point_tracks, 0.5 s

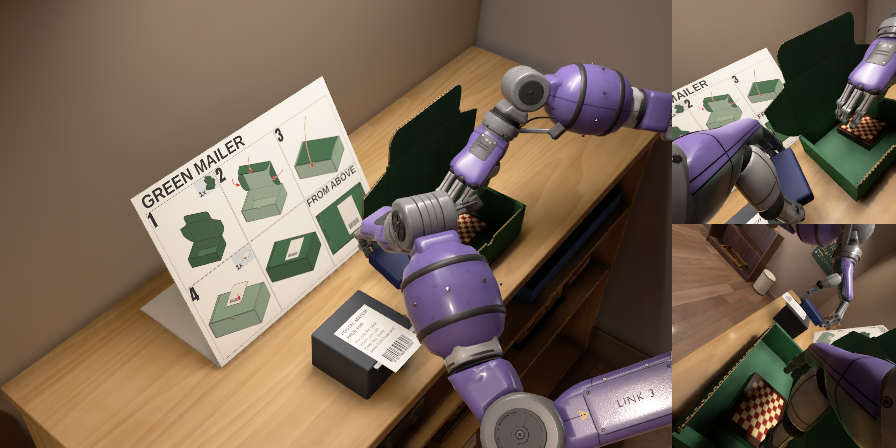R 226 -37 1449, -16 63 76, -63 52 -57, 94, tips 15 -7 124, 21 102 125, 4 102 125, -13 102 122. L 97 54 1268, 17 64 75, 58 55 -60, 70, tips 15 -5 124, 21 -90 125, 4 -90 125, -12 -90 122. Base. Camera 1035, 0 -74 -68
0: (484.4, 154.2, 1.358)
1: (481.3, 185.4, 1.481)
2: (445.8, 218.7, 1.416)
3: (0.015, -0.007, 0.124)
4: (0.021, 0.102, 0.125)
5: (0.004, 0.102, 0.125)
6: (-0.013, 0.102, 0.122)
10: (388.9, 207.2, 1.178)
11: (417.1, 275.7, 1.241)
12: (380.5, 241.9, 1.295)
13: (0.015, -0.005, 0.124)
14: (0.021, -0.090, 0.125)
15: (0.004, -0.090, 0.125)
16: (-0.012, -0.090, 0.122)
base: (0.000, 0.000, 0.000)

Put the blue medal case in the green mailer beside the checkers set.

0: (503.1, 116.4, 1.353)
1: (503.1, 167.5, 1.450)
2: (472.6, 179.8, 1.417)
3: (0.015, 0.015, 0.125)
4: (0.021, 0.078, 0.125)
5: (0.004, 0.079, 0.125)
6: (-0.013, 0.080, 0.122)
10: (430.7, 203.1, 1.190)
11: (453.9, 266.7, 1.260)
12: (419.5, 240.6, 1.302)
13: (0.014, -0.027, 0.122)
14: (0.021, -0.078, 0.125)
15: (0.004, -0.084, 0.125)
16: (-0.013, -0.085, 0.122)
